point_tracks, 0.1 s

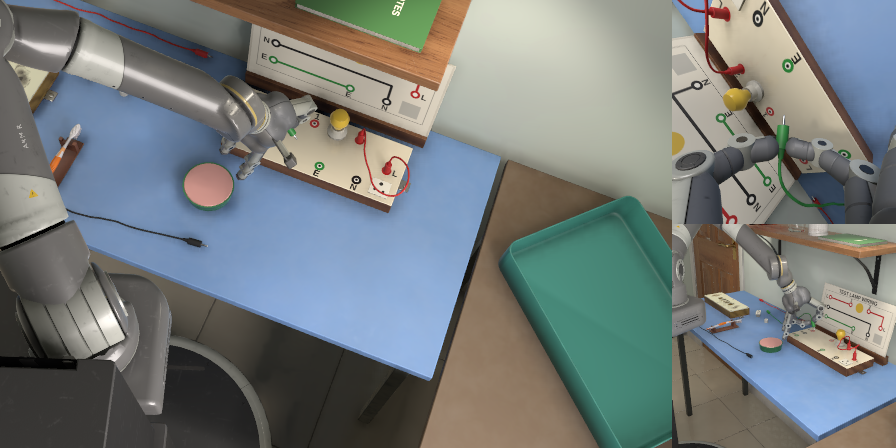R -95 -186 1495, 25 -2 97, -82 52 22, 6, tips 0 -18 157, 30 123 158, 0 12 160, -30 126 156. Base. Camera 1410, 11 -41 -90
0: (264.8, 119.4, 1.379)
1: (291.4, 122.8, 1.492)
2: (280.3, 130.3, 1.498)
3: (0.000, -0.018, 0.157)
4: (0.030, 0.123, 0.158)
5: (0.000, 0.012, 0.160)
6: (-0.030, 0.126, 0.156)
base: (0.000, 0.000, 0.000)

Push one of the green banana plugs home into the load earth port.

0: (277.3, 129.0, 1.376)
1: (297.0, 128.0, 1.491)
2: (288.0, 132.7, 1.495)
3: (0.000, -0.004, 0.150)
4: (0.030, 0.127, 0.154)
5: (0.000, -0.010, 0.145)
6: (-0.030, 0.126, 0.155)
